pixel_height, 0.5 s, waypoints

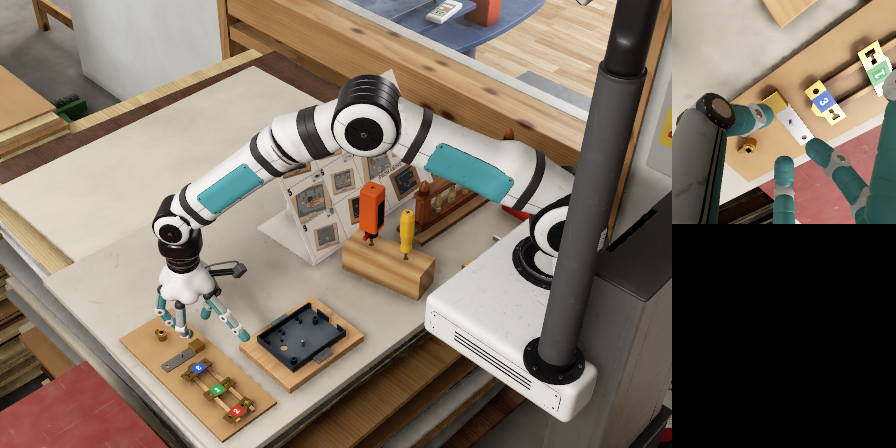R -277 1203 1148, 0 100 0, -72 0 -70, 39, tips 0 -27 147, 113 -37 129, 16 22 147, -16 22 147, -113 -37 129. Base. Camera 1303, 0 64 77, 100 0 0

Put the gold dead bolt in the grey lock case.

R194343025500502500501t500500500i501501500m500500500r500500500l499501500 B500500500
